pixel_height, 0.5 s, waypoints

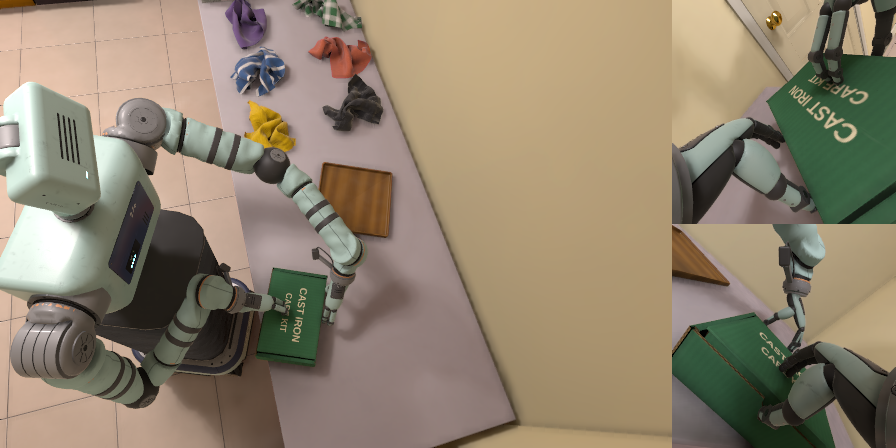R -61 1094 243, 27 96 -3, 96 -27 -12, 52, tips 13 8 104, 18 71 106, 3 73 105. L 89 1114 261, -11 99 1, 8 0 100, 76, tips 13 5 104, 17 -83 106, 3 -83 106. Base. Camera 1180, 9 91 41, 99 -10 0

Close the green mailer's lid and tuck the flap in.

R269308076502500519498t500499500i499499500m500496500 L326304066500500500501t499500500i500500500m500500500 B500500500
